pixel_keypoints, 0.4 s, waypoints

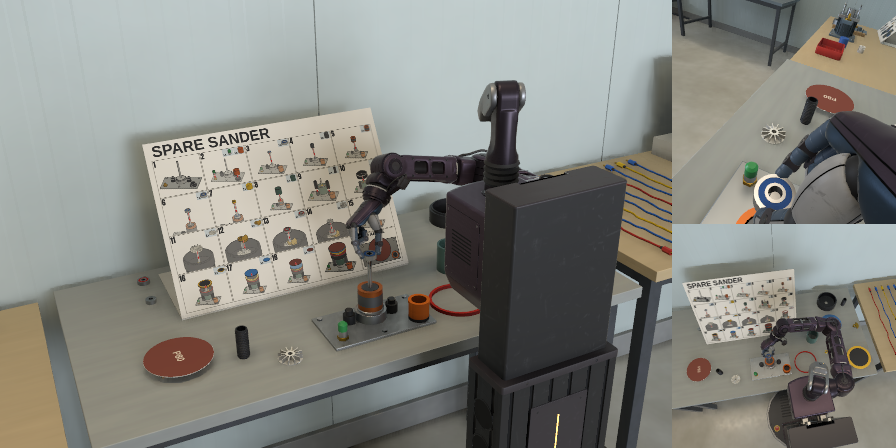R 73 62 1729, 22 97 -2, -91 20 -36, 15, tips 13 20 104, 13 58 106, 5 37 55, -8 35 48, -18 34 45. Base. Camera 952, -4 -91 -42

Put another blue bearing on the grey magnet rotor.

R521492512536569511529572514t500506499i501494499m500500500r500500500l500500500 B500500500
